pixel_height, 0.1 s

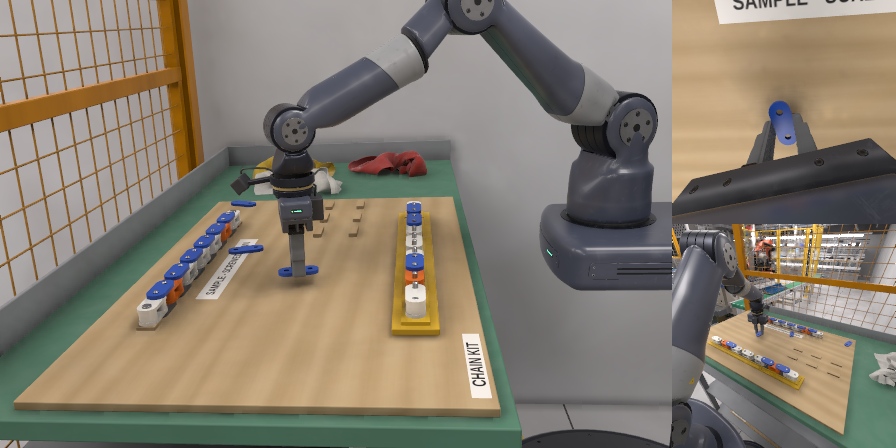R -80 379 1038, -1 100 0, -13 0 99, 27. Base. Camera 422, -1 29 96, 100 5 0

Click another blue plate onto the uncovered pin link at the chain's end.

R297243081500498500473 B500500500
